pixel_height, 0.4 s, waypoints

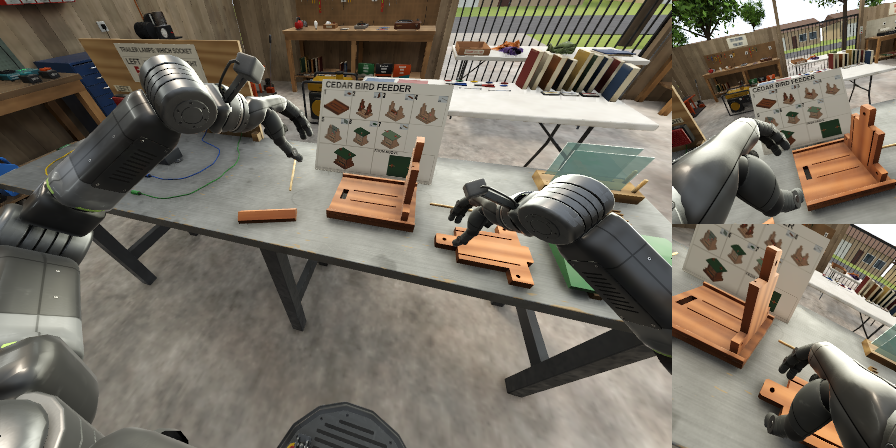R 262 387 359, -23 96 14, 27 -8 96, 55, tips 15 12 124, 23 82 125, 6 82 126, -10 40 66, -21 39 60. L -78 224 458, 51 84 15, -15 26 -95, 54, tips 15 -12 124, 24 -81 125, 6 -81 126, -10 -40 66, -22 -39 59. Base. Head 16 40. Camera 480, -2 71 70, 100 3 0

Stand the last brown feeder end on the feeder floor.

R450227064480501458501t500500500i500500500m500500500r499500500l500500500 L262147263514495521501t500500500i500500500m500499500r500500500l500500500 B500500500
